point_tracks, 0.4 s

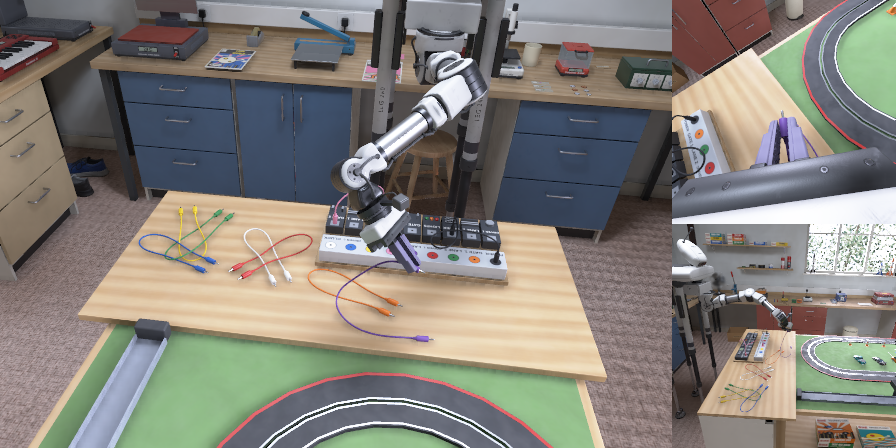R 156 82 1088, 57 80 15, -51 50 -70, 12. Base. Camera 890, 2 -81 -58
0: (378.2, 215.8, 1.070)
1: (414.2, 258.7, 1.099)
2: (407.8, 267.2, 1.077)
base: (0.000, 0.000, 0.000)

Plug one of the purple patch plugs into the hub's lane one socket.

0: (373.6, 158.4, 0.997)
1: (405.0, 212.9, 1.014)
2: (398.2, 217.3, 1.002)
